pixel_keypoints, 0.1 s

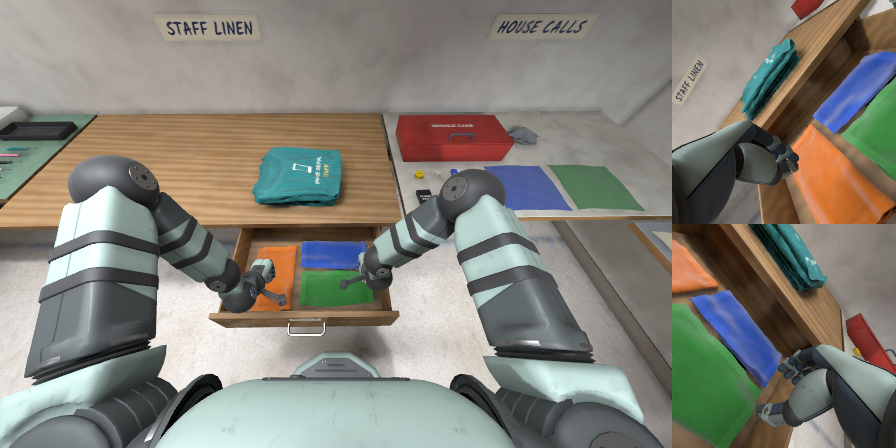R 89 156 761, 0 59 81, -1 -81 59, 48, tips 12 9 105, 18 70 106, 4 70 106, -11 70 102. L -200 163 707, 0 49 87, 1 87 -49, 0, tips 12 -36 104, 18 -43 106, 3 -41 105, -10 -42 102. Base. Head 0 55. Camera 1517, 0 -57 -82

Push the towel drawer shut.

R539537475535581474533549483t500495500i500504500m500504500r500504500 L424557500t501497499i499503499m500501500r500500500 B500500500 E500499
